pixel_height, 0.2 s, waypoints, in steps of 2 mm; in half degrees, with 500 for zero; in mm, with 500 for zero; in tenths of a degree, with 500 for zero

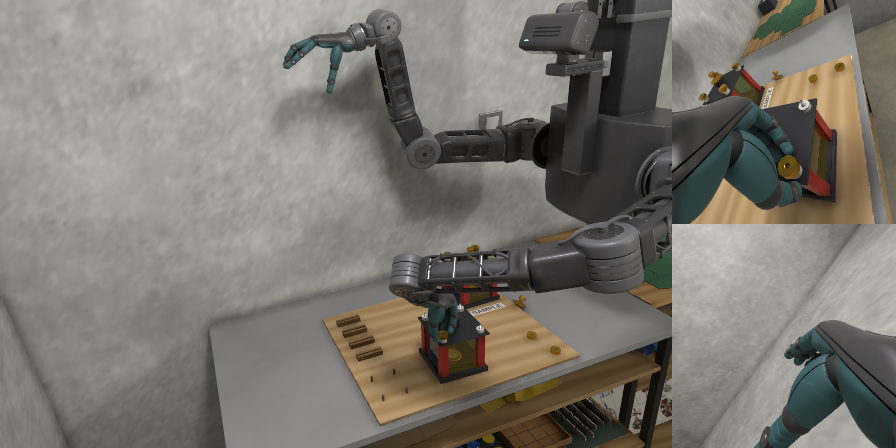R -77 120 1204, -58 81 -13, -78 -59 -19, 96, tips 15 -12 123, 21 106 124, 4 106 125, -13 107 122. L 175 685 906, -1 100 -1, -67 -1 -75, 32, tips 15 -23 124, 23 -71 126, 6 -70 125, -10 -41 65. Base. Camera 830, -4 39 92, 99 10 0

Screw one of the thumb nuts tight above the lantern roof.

R309075355502500499500 L442332072500447500501t500500500i501499500m500499500r500500500 B500500500
